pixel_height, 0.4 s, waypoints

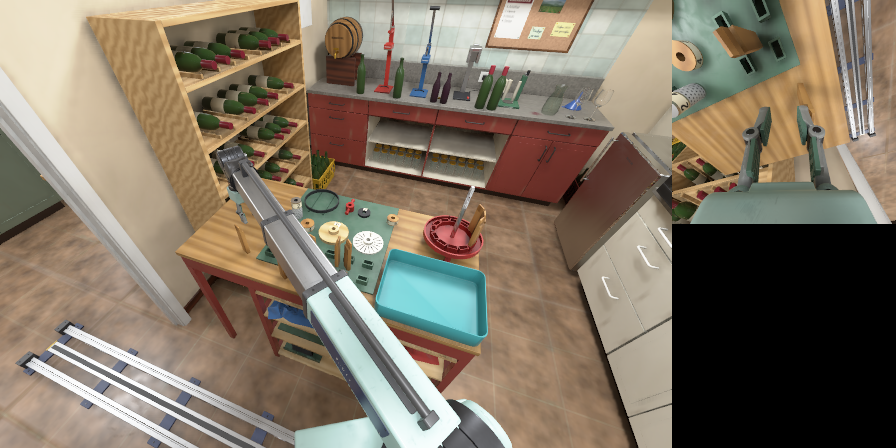R -312 646 725, 1 100 1, -67 1 -75, 34. Base. Camera 828, 0 69 73, 100 0 0

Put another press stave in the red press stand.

R235218178500496500500 B500500500
